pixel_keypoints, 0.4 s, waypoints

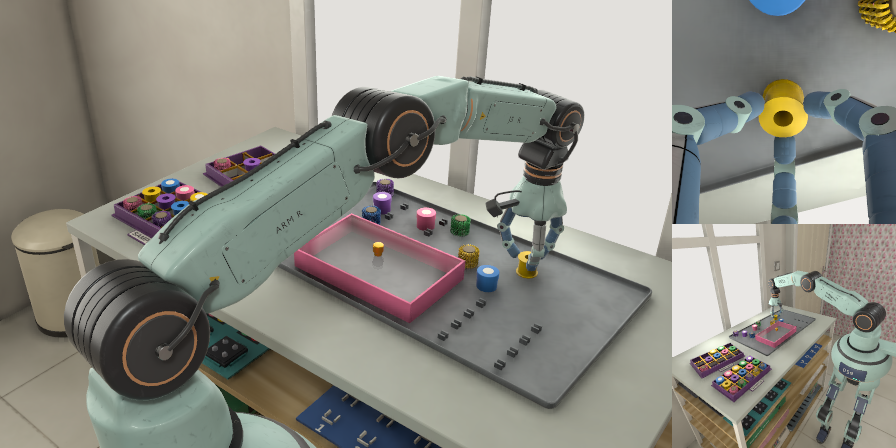R 332 52 1252, 1 85 52, 8 -52 85, 33, tips 0 -25 147, 21 13 147, -20 12 147. Base. Camera 737, -2 -86 -52

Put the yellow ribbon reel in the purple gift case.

R701443495692544501690526491t500501499i498498499m503498499
